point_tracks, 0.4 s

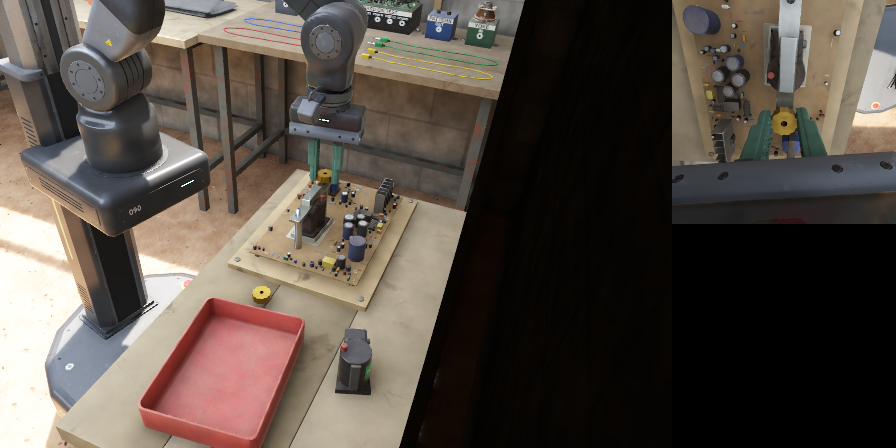R -18 -84 833, -6 80 59, -97 -19 16, 25. Camera 1375, 6 -80 -59
0: (327.8, 104.5, 0.762)
1: (337.2, 175.0, 0.830)
2: (311.0, 170.3, 0.837)

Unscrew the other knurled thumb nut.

0: (328.3, 103.4, 0.762)
1: (334.0, 168.2, 0.844)
2: (315.3, 175.3, 0.822)
